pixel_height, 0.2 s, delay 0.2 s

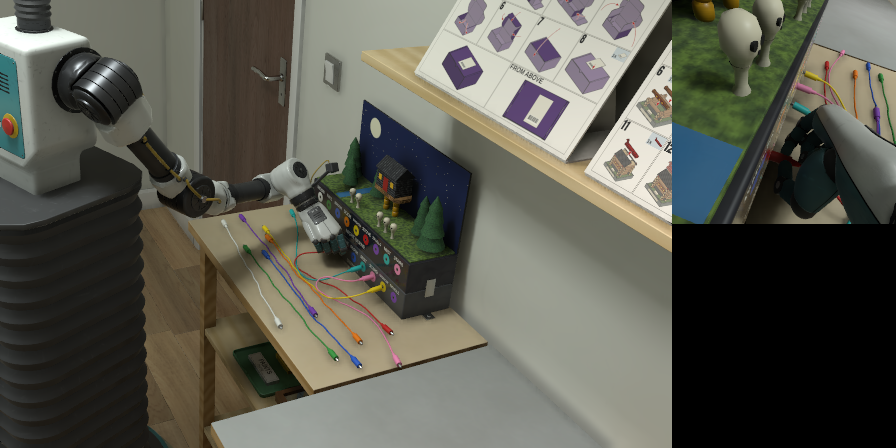R 90 1038 1794, 36 91 18, 46 0 -89, 0, tips 15 37 106, 18 56 110, 7 46 62, -10 43 56, -22 42 51. Base. Camera 1067, 4 47 88, 100 -8 0

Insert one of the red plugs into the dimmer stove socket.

R337251029500500500503t500496501i500503500m500500500r500500500l500500500 B500500500
